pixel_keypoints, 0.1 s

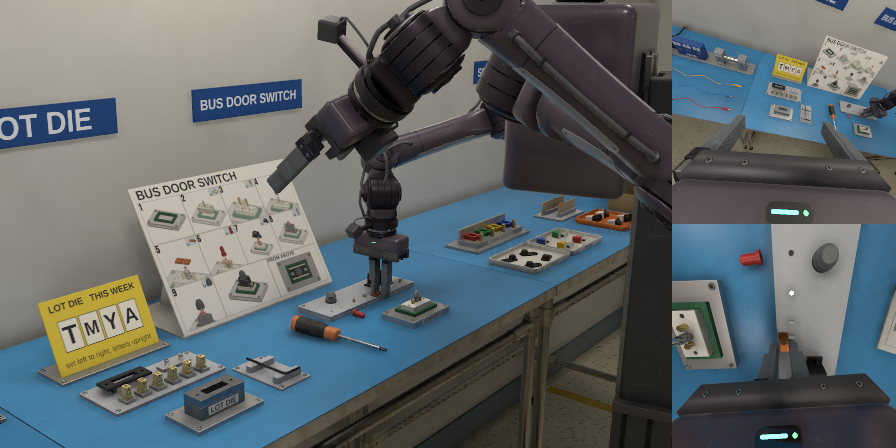R 94 136 1735, 0 96 26, -79 -16 59, 15. L -28 -70 955, -55 48 68, 59 -36 72, 110. Base. Camera 1510, 0 -97 -26

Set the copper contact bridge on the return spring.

R544514500547597503539593498 L534320500507384500440436500 B500500500
